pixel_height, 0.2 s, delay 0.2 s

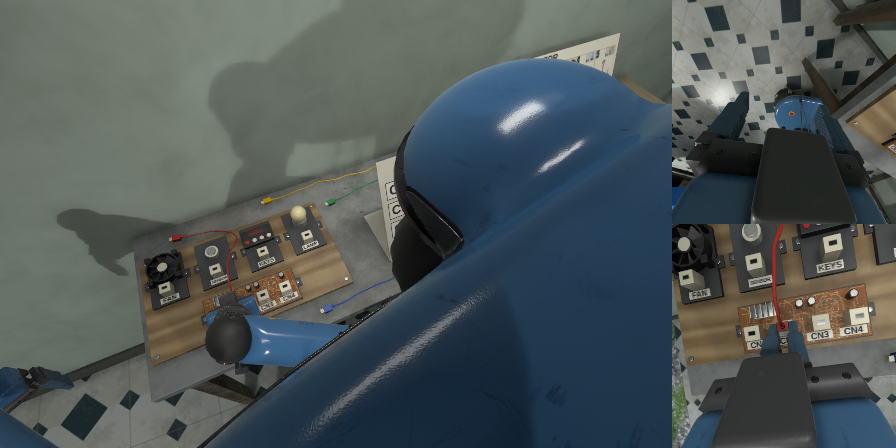R -222 722 244, -24 82 52, 91 1 40, 15. L -566 707 43, 0 100 0, 66 0 75, 94. Base. Head -49 58. Camera 798, 0 84 54, 100 0 0

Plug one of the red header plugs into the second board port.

R238305066500500500485 L037404091 B500500500
